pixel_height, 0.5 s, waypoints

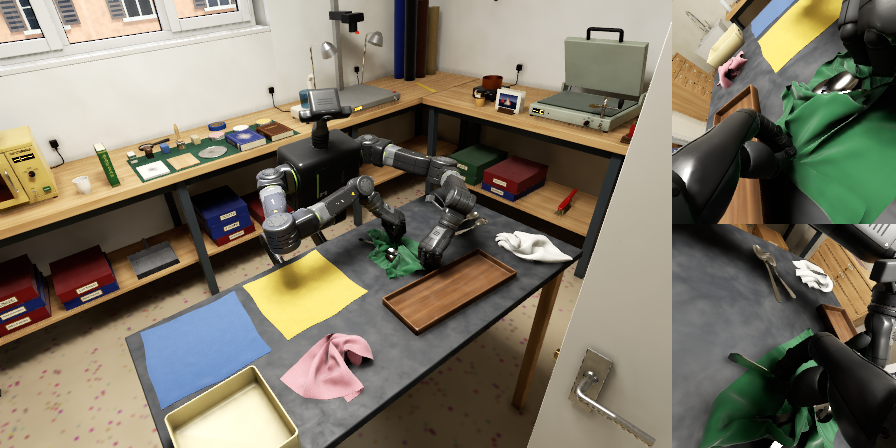R 136 796 1136, -1 100 0, 98 1 -18, 0, tips 15 42 123, 24 53 124, 8 54 125, -10 43 56, -22 42 51. L 230 809 986, 0 100 -1, 81 1 59, 0, tips 16 -49 122, 25 -51 124, 6 -49 124, -10 -43 56, -22 -42 51. Base. Camera 823, -4 54 84, 100 8 0

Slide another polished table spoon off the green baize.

R393232029t503523489i497489496m497486493r500500500l501499500 L428265007501499499500t504474485i495514494m498513492r500501501l500500500 B500500500
